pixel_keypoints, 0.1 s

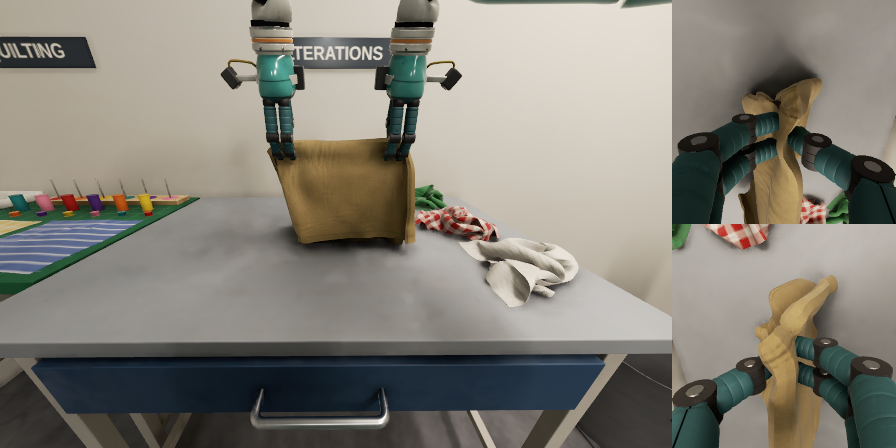R 108 -138 425, 0 77 63, 0 63 -77, 4, tips 0 -10 143, 12 11 145, -12 11 145. L -93 -139 425, -1 77 63, 0 -63 77, 3, tips 0 10 144, 12 -10 145, -12 -10 145. Base. Head 0 23. Camera 1001, 0 -92 -39

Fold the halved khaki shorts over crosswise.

R571286454556395467558402477t500521488i500482492m500484493 L438286456450396470448402481t500479488i500517492m500517492 B500500500 E499500
